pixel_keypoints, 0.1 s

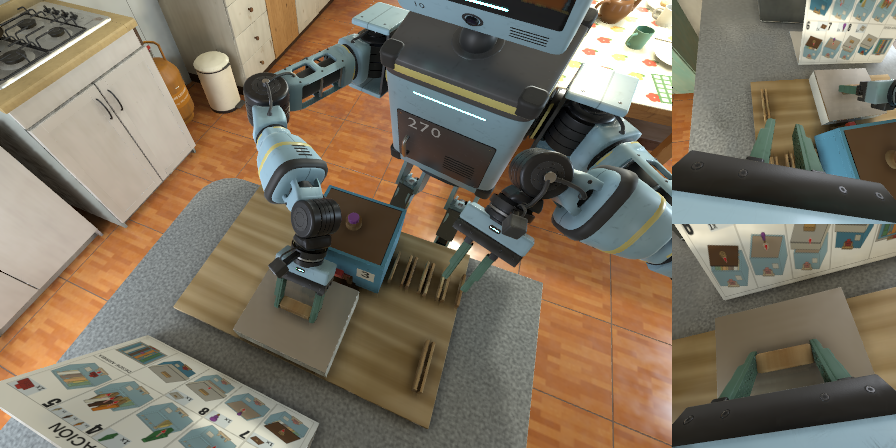R -82 174 680, -22 89 39, -91 -33 23, 70. L 211 93 569, -44 82 36, -73 -57 39, 26. Base. Camera 743, -2 -55 -84

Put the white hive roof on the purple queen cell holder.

R470548494477635496443611493 L664494500 B500500500
